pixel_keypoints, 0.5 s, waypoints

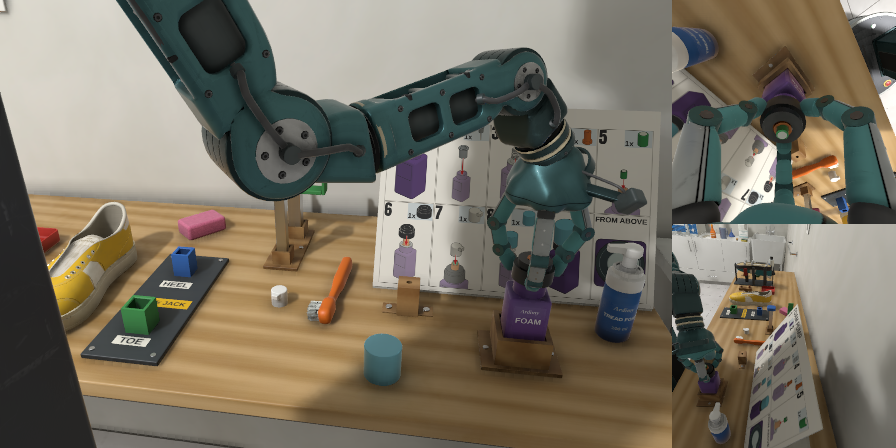R 244 55 683, 1 90 44, -98 10 -19, 42, tips 0 -30 152, 24 14 151, -25 15 151. Base. Camera 482, -1 -90 -44

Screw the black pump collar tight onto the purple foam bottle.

R707438509710581479674563536t500513495i483488493m516488492 B500500500
